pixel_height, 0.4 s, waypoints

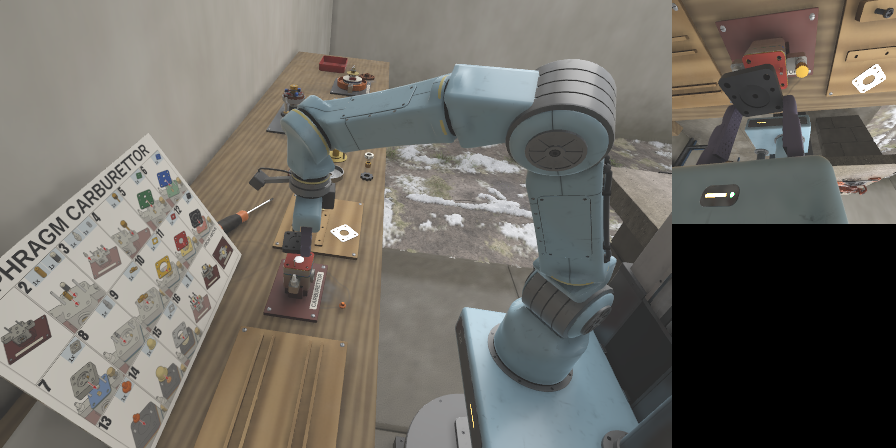R -15 441 561, -1 100 0, 1 0 100, 50. Camera 579, 5 60 80, 100 -8 0

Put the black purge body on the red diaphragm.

R308236119500514500495
